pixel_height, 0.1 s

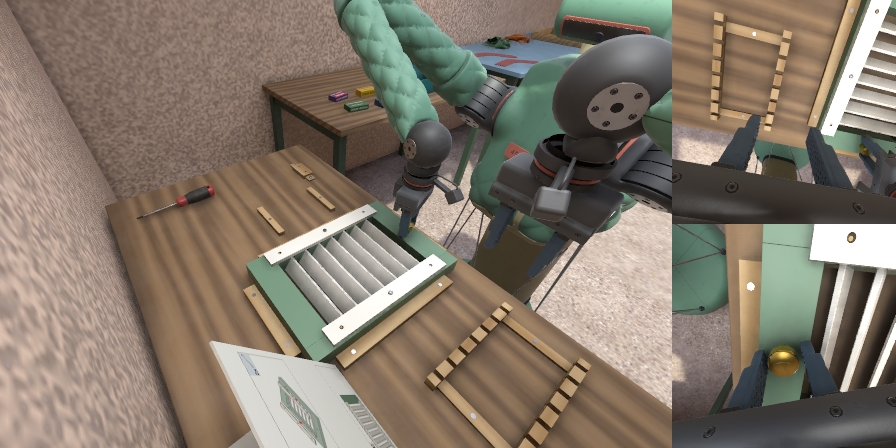R 182 477 532, 0 100 0, -56 0 -83, 36. L 248 294 280, 0 100 1, -61 0 79, 51. Camera 532, 2 67 75, 100 -3 0

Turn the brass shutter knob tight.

R407225055500471500500 L513251238500500500500
